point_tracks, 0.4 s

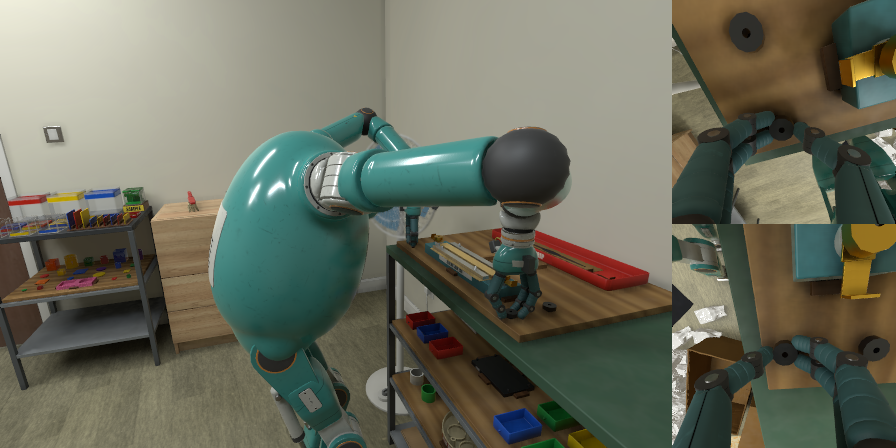R 362 179 784, 4 96 28, 97 -11 21, 19, tips 0 -19 145, 12 16 147, -12 18 147. L 250 54 1230, 4 96 28, -11 28 -95, 19, tips 0 18 146, 12 -18 147, -12 -19 147. Base. Camera 1280, -4 -96 -28
0: (514.7, 255.1, 0.750)
1: (501.2, 310.7, 0.780)
2: (517.8, 307.8, 0.788)
3: (0.000, -0.019, 0.145)
4: (0.012, 0.016, 0.147)
5: (-0.012, 0.018, 0.147)
10: (412.3, 203.7, 1.196)
11: (412.3, 241.6, 1.211)
12: (411.3, 237.8, 1.248)
13: (0.000, 0.018, 0.146)
14: (0.012, -0.018, 0.147)
15: (-0.012, -0.019, 0.147)
base: (0.000, 0.000, 0.000)

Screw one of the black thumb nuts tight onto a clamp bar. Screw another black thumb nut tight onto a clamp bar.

0: (515.4, 247.6, 0.745)
1: (505.6, 303.0, 0.777)
2: (514.5, 301.6, 0.781)
3: (0.000, -0.001, 0.138)
4: (0.012, 0.004, 0.142)
5: (-0.012, 0.006, 0.142)
10: (412.3, 198.8, 1.192)
11: (412.8, 236.1, 1.215)
12: (410.8, 234.0, 1.236)
13: (0.000, 0.005, 0.141)
14: (0.012, -0.008, 0.144)
15: (-0.012, -0.008, 0.143)
